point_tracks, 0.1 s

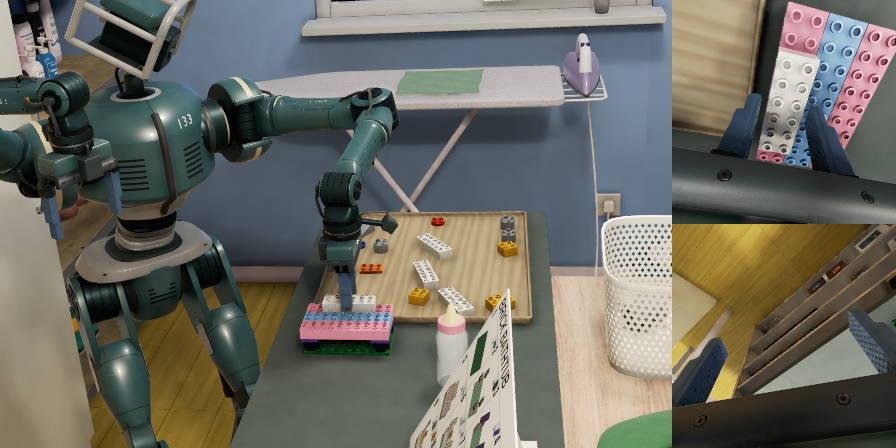R -405 -9 1647, 7 92 39, 62 -35 70, 110. L 23 130 1866, 8 92 39, -16 40 -90, 41. Base. Camera 945, -7 -91 -40
0: (72.9, 147.8, 1.600)
1: (53.1, 231.9, 1.601)
2: (116.6, 204.3, 1.693)
10: (342.4, 234.2, 1.819)
11: (345.2, 301.5, 1.838)
12: (350.0, 286.2, 1.894)
base: (0.000, 0.000, 0.000)

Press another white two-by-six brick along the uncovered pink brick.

0: (72.8, 148.0, 1.600)
1: (53.1, 232.1, 1.601)
2: (116.5, 204.4, 1.693)
10: (346.5, 216.8, 1.822)
11: (348.4, 284.2, 1.841)
12: (354.5, 269.5, 1.896)
